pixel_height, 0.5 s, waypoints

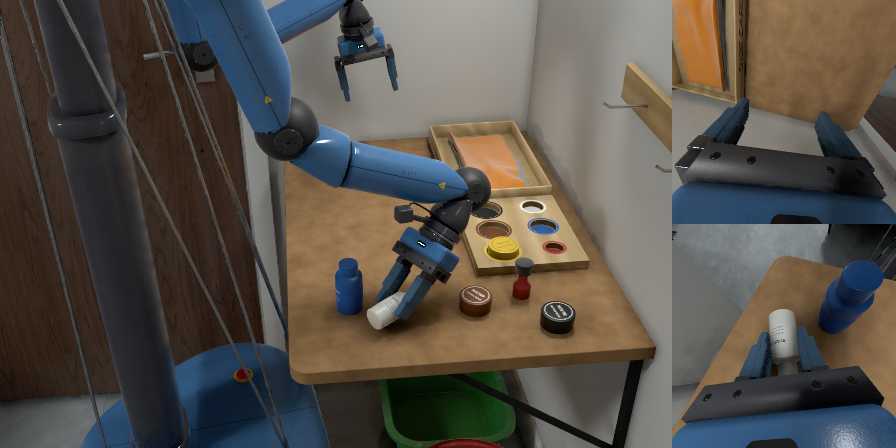R 63 824 1032, -57 69 -44, -61 1 79, 37. L 47 688 1601, 18 98 1, -98 18 -7, 93. Base. Camera 862, -2 54 84, 100 4 0

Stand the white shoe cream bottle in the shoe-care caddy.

R434250095531510444463 L369088174 B500500500
